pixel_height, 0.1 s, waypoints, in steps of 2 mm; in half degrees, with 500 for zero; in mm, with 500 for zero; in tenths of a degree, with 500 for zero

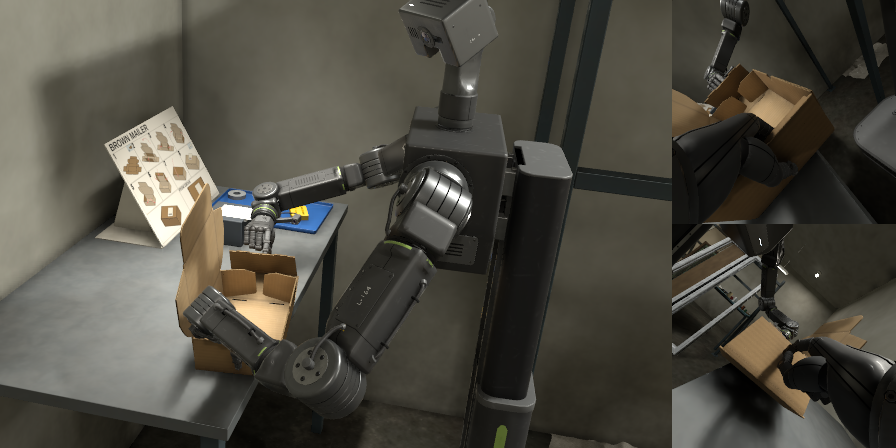R -119 754 1517, -4 79 -62, -3 -62 -79, 0, tips 27 65 79, 24 92 102, 5 34 54, -8 31 49, -19 31 46. L -128 810 1189, 3 100 8, -27 9 -96, 3, tips 13 -29 104, 18 -46 104, 3 -44 105, -11 -41 101, -24 -44 92. Base. Camera 1699, 3 39 92, 100 -7 0

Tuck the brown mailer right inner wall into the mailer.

R260260474500498499500t500500501i500503499m500500501r500500500l500500501 L240360445500500500497t500468483i498513493m501510494r501503498l500500500 B500500500
